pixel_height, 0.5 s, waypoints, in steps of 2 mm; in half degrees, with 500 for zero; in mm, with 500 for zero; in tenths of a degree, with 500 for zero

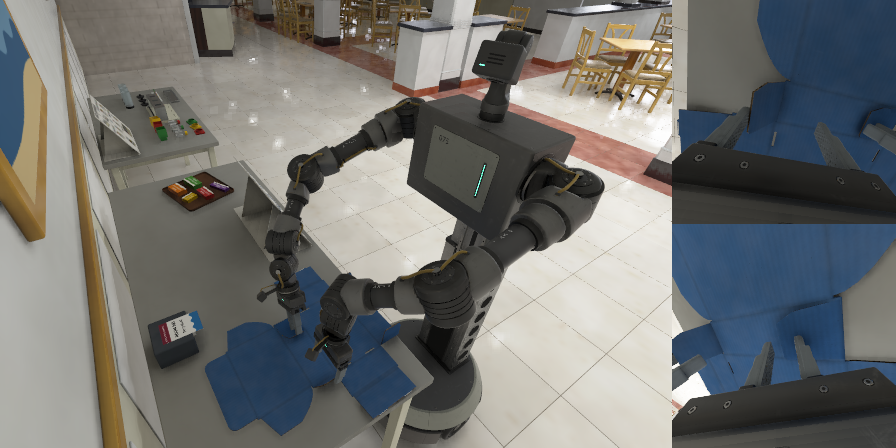R -104 954 683, 16 90 -41, -51 43 74, 30. L 1 910 535, -12 99 -2, -57 -5 82, 90. Base. Camera 1764, 2 62 79, 100 -3 0

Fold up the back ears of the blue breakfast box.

R295328402500500500501 L316350422520500513460 B500500500
